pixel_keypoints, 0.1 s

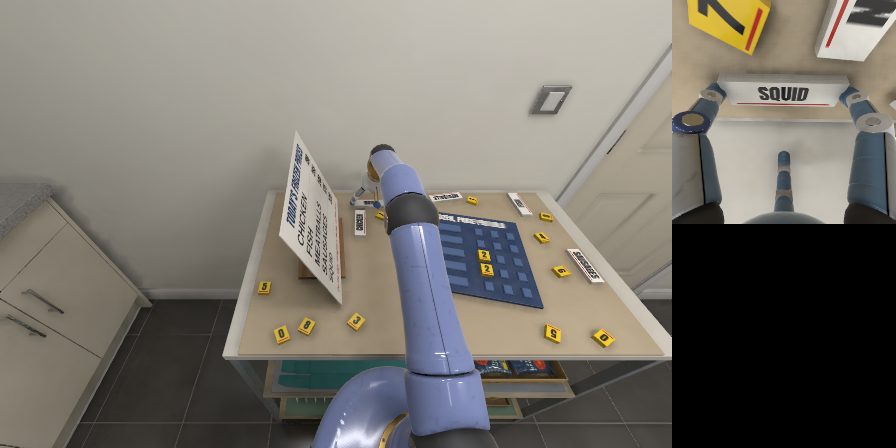R 124 -114 1010, -2 28 96, -88 -46 11, 126, tips 0 -76 148, 62 39 148, -54 32 151. Base. Camera 682, 0 -70 -71

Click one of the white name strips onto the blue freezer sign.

R538430499549463500517440498t500507502i493491502m501500500 B500500500
